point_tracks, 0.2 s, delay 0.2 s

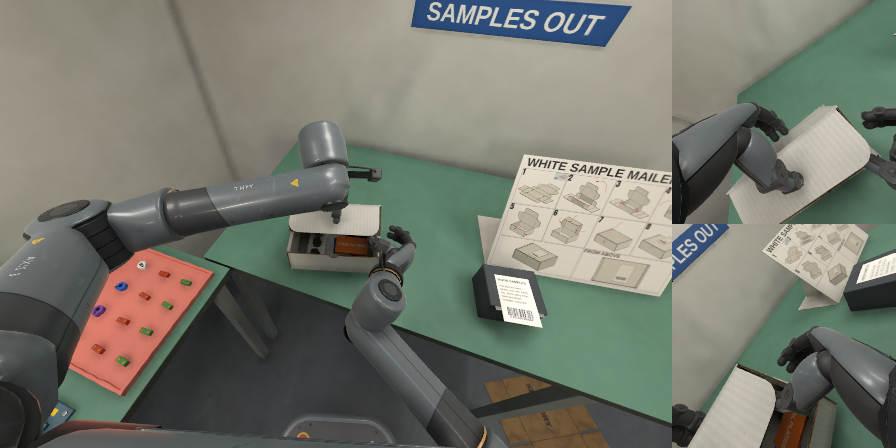R 114 22 644, -31 -49 81, 94 -1 35, 41, tips 17 15 123, 26 72 124, 6 72 125, -13 40 67. L 5 -40 631, -2 75 66, -13 66 -74, 62, tips 18 -8 123, 27 -87 125, 6 -87 125, -13 -40 67. Base. Head 3 50. Camera 647, 0 -64 -77
0: (409.7, 263.1, 0.546)
1: (371.4, 232.7, 0.633)
2: (393.5, 232.0, 0.654)
3: (0.017, 0.015, 0.123)
4: (0.026, 0.072, 0.124)
5: (0.006, 0.072, 0.125)
6: (-0.013, 0.040, 0.067)
10: (338.6, 159.5, 0.552)
11: (335.0, 217.0, 0.601)
12: (339.3, 195.6, 0.662)
13: (0.018, -0.008, 0.123)
14: (0.027, -0.087, 0.125)
15: (0.006, -0.087, 0.125)
16: (-0.013, -0.040, 0.067)
base: (0.000, 0.000, 0.000)
head: (0.050, 0.872)

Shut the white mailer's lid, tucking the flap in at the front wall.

0: (447.4, 279.6, 0.509)
1: (400.9, 248.6, 0.600)
2: (422.1, 245.9, 0.618)
3: (0.017, 0.020, 0.123)
5: (0.006, 0.072, 0.124)
10: (338.8, 160.4, 0.553)
11: (335.5, 216.8, 0.605)
12: (339.3, 196.5, 0.662)
13: (0.020, -0.013, 0.124)
14: (0.028, -0.087, 0.125)
15: (0.006, -0.087, 0.124)
16: (-0.013, -0.041, 0.067)
base: (0.000, 0.000, -0.001)
